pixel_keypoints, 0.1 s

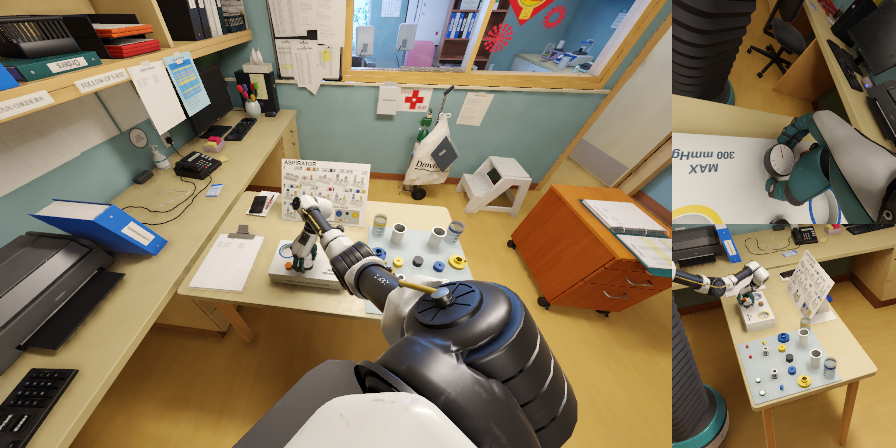R -107 149 845, 0 70 71, -61 57 -56, 49, tips 15 15 124, 24 79 126, 6 79 125, -10 40 66, -22 39 60. Base. Head -43 45. Camera 1561, 0 -70 -71

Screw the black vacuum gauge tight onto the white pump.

R468527500476550496466565504t500505500i500494500m500495500r500500500l501500500 B500500500
